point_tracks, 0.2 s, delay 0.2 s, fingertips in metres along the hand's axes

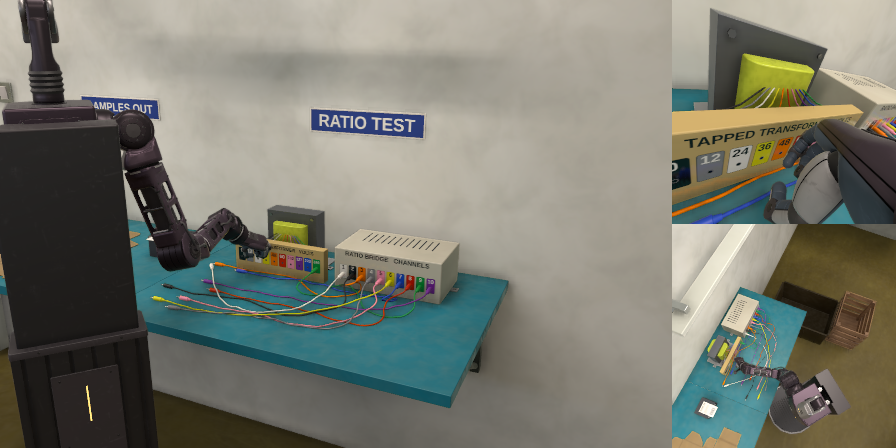R -245 103 1873, -3 76 65, 96 -16 24, 9, tips 14 24 90, 14 55 91, 5 36 62, -8 34 55, -17 33 50. Base. Camera 724, 0 -95 -30
0: (254.3, 227.0, 1.795)
1: (251.7, 256.8, 1.870)
2: (261.0, 255.2, 1.877)
3 thumb: (0.014, 0.024, 0.090)
4 index: (0.014, 0.055, 0.091)
5 middle: (0.005, 0.036, 0.062)
6 ring: (-0.008, 0.034, 0.055)
7 little: (-0.017, 0.033, 0.050)
base: (0.000, 0.000, 0.000)

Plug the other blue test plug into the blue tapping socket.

0: (248.7, 237.1, 1.811)
1: (243.6, 265.3, 1.887)
2: (252.5, 263.4, 1.897)
3 thumb: (0.014, 0.024, 0.091)
5 middle: (0.005, 0.037, 0.062)
